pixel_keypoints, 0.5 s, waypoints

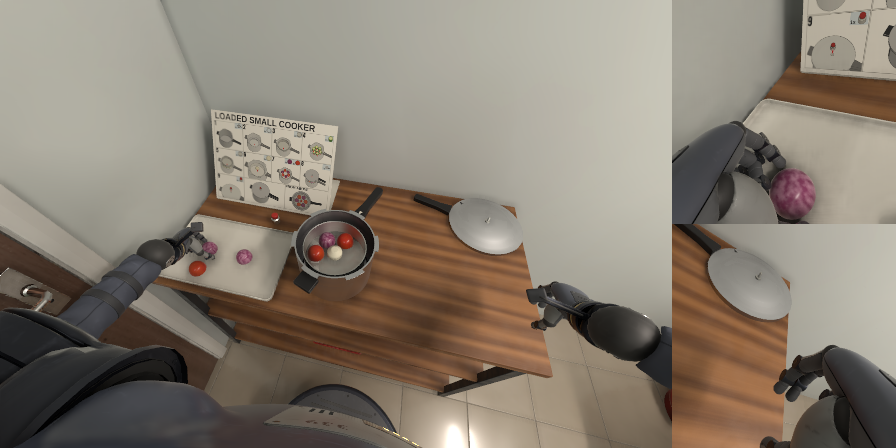R 451 198 596, 0 61 79, 51 -68 53, 42, tips 14 18 124, 24 75 126, 7 76 125, -10 40 66, -21 39 59. L -402 74 832, 29 42 86, 55 66 -51, 38, tips 15 -10 125, 15 -83 126, 6 -43 74, -10 -40 66, -21 -39 60. Base. Camera 726, 0 -61 -80

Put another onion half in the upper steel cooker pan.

R737597500698647503701615497t500500500i500500500m500499500r500500500l500500500 L340512500374542503369525498t499494500i500508500m500500499r500500500l501501500 B500500500
